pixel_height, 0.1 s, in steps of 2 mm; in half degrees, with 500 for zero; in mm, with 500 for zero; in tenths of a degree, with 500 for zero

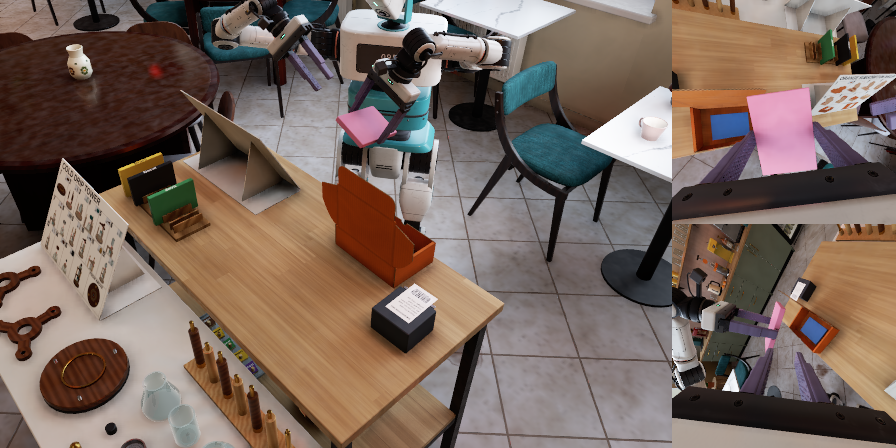R -33 694 1430, 62 64 -46, -65 74 16, 40. L 88 763 1319, -41 90 15, -63 -40 66, 102. Base. Camera 1943, 0 64 77, 100 -1 0

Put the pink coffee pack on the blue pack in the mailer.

R306077623519493530500 L377136571490534496486 B500500500
